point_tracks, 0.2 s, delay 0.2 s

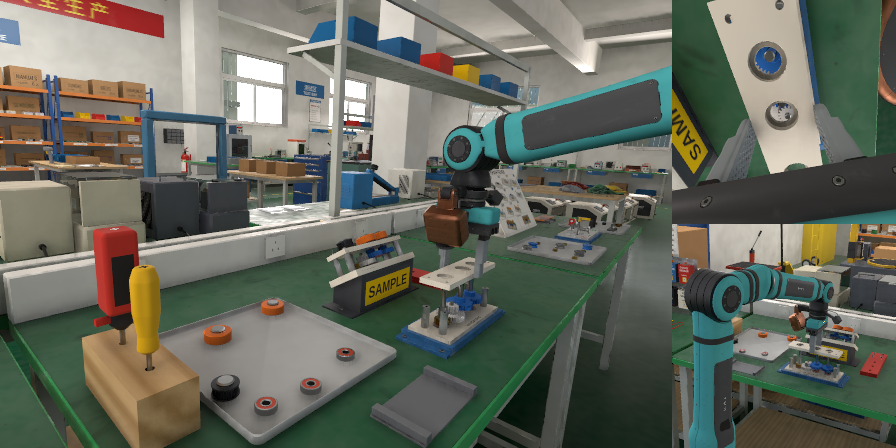R 241 84 774, -4 98 18, 75 15 -65, 58. Camera 340, 4 -98 -19
0: (466.1, 204.7, 0.752)
1: (441.4, 261.9, 0.799)
2: (479.7, 270.8, 0.749)

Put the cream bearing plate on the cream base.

0: (465.9, 204.6, 0.753)
1: (443.5, 262.1, 0.798)
2: (476.8, 270.0, 0.754)
